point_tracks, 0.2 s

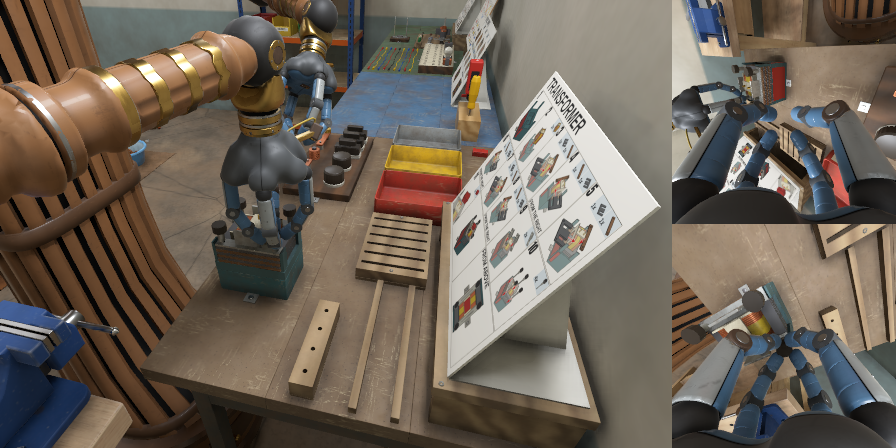R -105 14 664, 0 82 58, 7 58 -81, 19, tips 0 -19 178, 19 -5 178, 5 20 178, -19 5 179. L -85 -196 863, -17 97 -15, -56 3 83, 35, tips 0 28 179, 27 0 179, 0 -28 179, -28 0 178. Base. Camera 542, 0 -82 -58
0: (265.0, 166.6, 0.595)
1: (273.0, 224.4, 0.680)
2: (271.6, 238.3, 0.648)
3: (0.000, -0.019, 0.178)
4: (0.019, -0.005, 0.178)
5: (0.005, 0.020, 0.178)
6: (-0.019, 0.005, 0.179)
10: (305.9, 81.5, 0.881)
11: (289.7, 135.1, 0.886)
12: (302.1, 129.6, 0.840)
13: (0.000, 0.028, 0.179)
14: (0.027, 0.000, 0.179)
15: (0.000, -0.028, 0.179)
16: (-0.028, 0.000, 0.178)
base: (0.000, 0.000, 0.000)

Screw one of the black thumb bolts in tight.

0: (260.3, 152.2, 0.590)
1: (268.6, 212.9, 0.674)
2: (267.7, 224.9, 0.645)
3: (0.000, -0.017, 0.177)
4: (0.017, -0.004, 0.178)
5: (0.005, 0.018, 0.178)
6: (-0.017, 0.004, 0.178)
10: (305.8, 81.4, 0.881)
11: (289.6, 135.0, 0.886)
12: (302.0, 129.5, 0.839)
13: (0.000, 0.027, 0.179)
14: (0.028, 0.000, 0.179)
16: (-0.027, 0.000, 0.179)
